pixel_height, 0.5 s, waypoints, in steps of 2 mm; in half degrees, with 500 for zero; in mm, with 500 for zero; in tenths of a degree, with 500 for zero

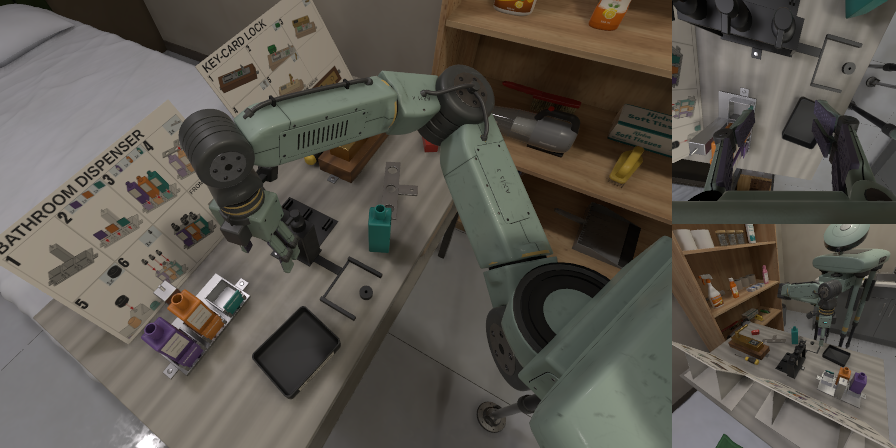R -164 536 306, 0 100 1, 94 1 -35, 74. Base. Camera 1509, -7 83 55, 100 9 0

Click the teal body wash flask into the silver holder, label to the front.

R367201481500476500500 B500500500
